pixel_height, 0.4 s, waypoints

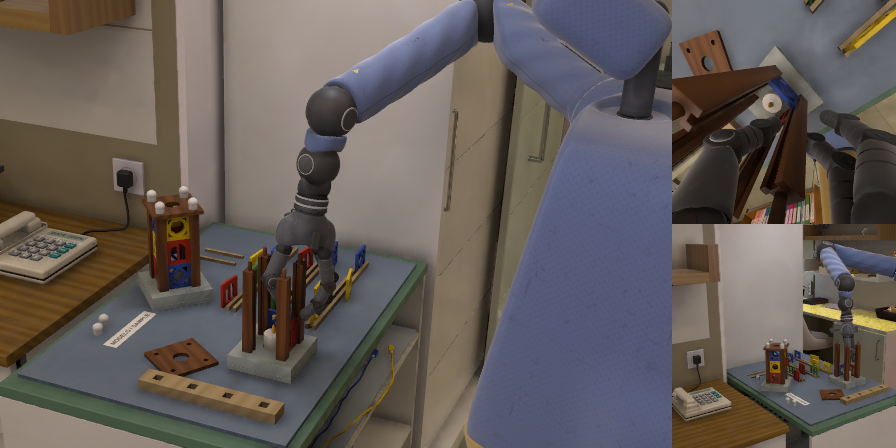R -48 807 1499, -14 97 -18, 91 20 35, 30, tips 0 -14 177, 15 56 178, -15 21 178. Base. Camera 930, 1 39 92, 100 -4 0

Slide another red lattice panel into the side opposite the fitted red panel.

R291299134t500500500i500501500m500500500 B500500500
